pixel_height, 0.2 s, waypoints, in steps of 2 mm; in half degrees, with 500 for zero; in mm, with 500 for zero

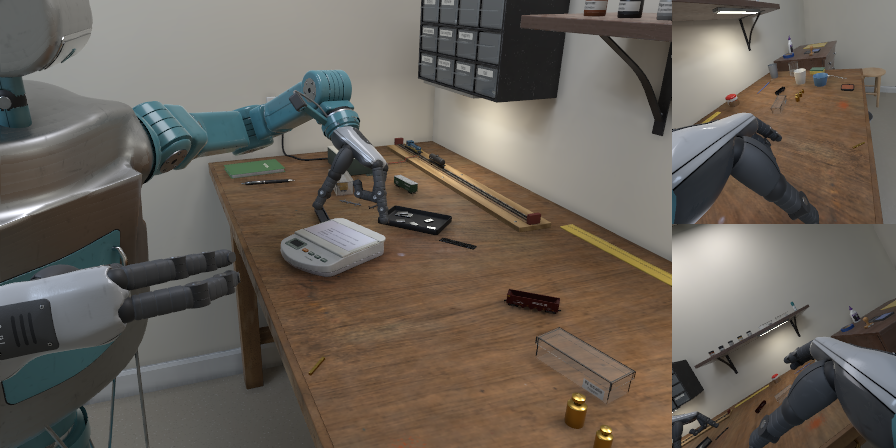R -143 210 410, 41 20 89, 90 -23 -37, 96, tips 15 -12 123, 21 106 124, 4 106 125. L 21 327 844, -25 88 -41, -90 -5 44, 72, tips 15 12 123, 16 -106 124, 6 -44 74. Camera 1255, 0 38 92, 100 1 0

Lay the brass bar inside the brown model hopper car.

R163269523500500500500 L352214461498498502499t500500500i500500500m500500500
